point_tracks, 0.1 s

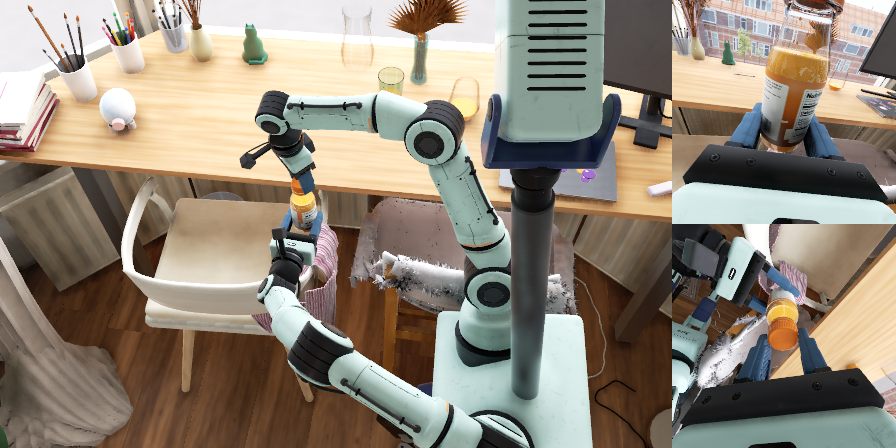R -72 -95 1428, 18 50 85, -55 -66 51, 40. L -70 -19 1538, 24 -74 63, 97 17 -17, 56. Camera 1341, -4 -59 -81
0: (287.9, 145.1, 1.327)
1: (308.7, 187.6, 1.413)
2: (294.1, 170.0, 1.444)
10: (289.8, 254.8, 1.462)
11: (320.4, 217.7, 1.532)
12: (288.8, 212.1, 1.545)

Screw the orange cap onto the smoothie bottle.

0: (286.7, 143.8, 1.332)
1: (302.5, 183.8, 1.423)
2: (301.1, 176.7, 1.434)
10: (289.8, 254.6, 1.461)
11: (318.2, 216.9, 1.531)
12: (290.8, 212.1, 1.542)
